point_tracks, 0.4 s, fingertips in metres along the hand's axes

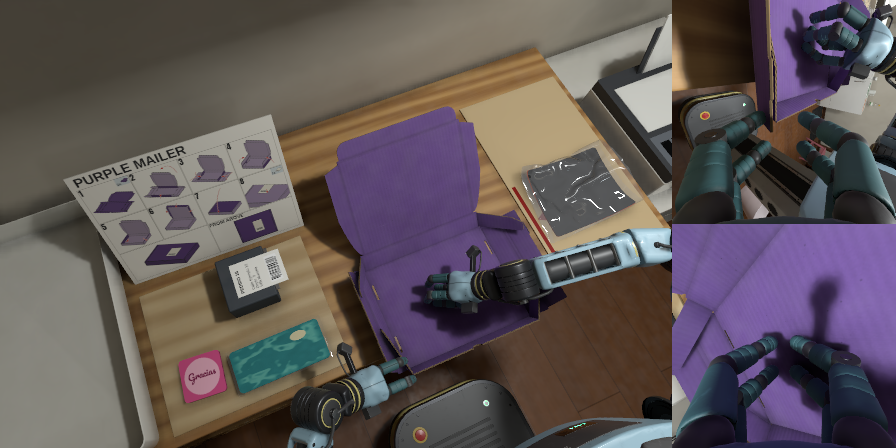R 224 159 1021, -53 24 82, 84 31 45, 12, tips 18 -14 131, 19 14 131, -19 14 131, -19 -14 131. L 125 301 896, 71 -2 71, 60 -51 -62, 32, tips 19 22 131, 19 -26 132, -19 -22 131, -19 22 131. Base. Camera 1030, 0 -38 -93
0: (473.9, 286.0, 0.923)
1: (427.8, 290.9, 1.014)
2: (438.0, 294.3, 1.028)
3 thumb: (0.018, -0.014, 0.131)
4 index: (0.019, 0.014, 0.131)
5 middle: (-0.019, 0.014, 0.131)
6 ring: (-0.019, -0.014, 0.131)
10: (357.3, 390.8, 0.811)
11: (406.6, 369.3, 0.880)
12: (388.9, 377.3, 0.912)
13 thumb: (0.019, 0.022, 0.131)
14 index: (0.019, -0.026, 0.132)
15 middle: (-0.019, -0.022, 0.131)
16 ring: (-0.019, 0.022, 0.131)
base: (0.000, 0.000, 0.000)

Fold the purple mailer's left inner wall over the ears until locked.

0: (472.0, 287.0, 0.936)
1: (422.7, 290.9, 1.022)
2: (441.2, 296.8, 1.047)
3 thumb: (0.018, -0.014, 0.130)
4 index: (0.019, 0.040, 0.135)
5 middle: (-0.019, 0.045, 0.135)
10: (377.3, 381.0, 0.807)
11: (422.0, 361.8, 0.881)
12: (410.6, 366.9, 0.901)
13 thumb: (0.019, 0.023, 0.131)
14 index: (0.019, -0.016, 0.130)
16 ring: (-0.019, 0.023, 0.131)
